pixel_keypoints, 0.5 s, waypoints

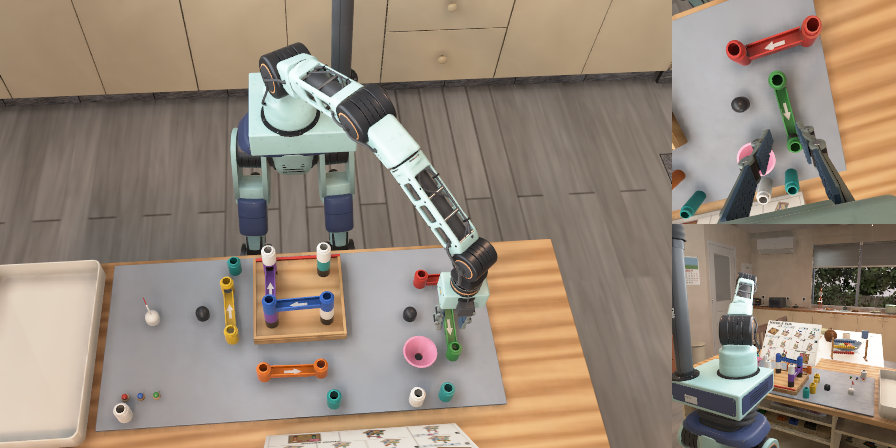R 263 221 1586, -2 55 84, 100 -3 5, 42. Base. Camera 1541, 1 -55 -83

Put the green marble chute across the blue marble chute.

R625612508604649508631647507 B500500500
